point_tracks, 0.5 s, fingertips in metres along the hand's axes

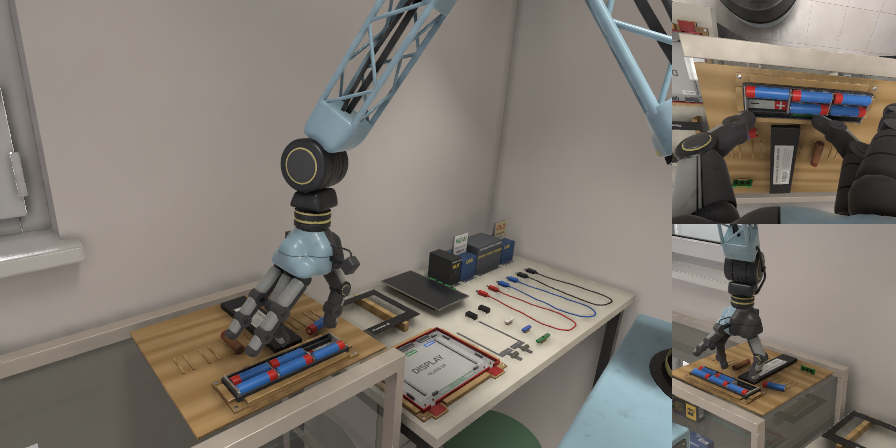R -49 173 763, -6 96 26, -75 13 -65, 77, tips 0 -51 176, 30 125 157, 0 49 178, -30 125 157. Camera 465, 1 -95 -31
0: (309.5, 257.9, 0.731)
1: (327.8, 316.2, 0.794)
2: (283.0, 331.9, 0.731)
3 thumb: (0.000, -0.051, 0.176)
4 index: (0.030, 0.125, 0.157)
5 middle: (0.000, 0.049, 0.178)
6 ring: (-0.030, 0.125, 0.157)

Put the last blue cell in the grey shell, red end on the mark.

0: (320.7, 243.0, 0.823)
1: (334.2, 294.0, 0.893)
2: (302.7, 310.8, 0.819)
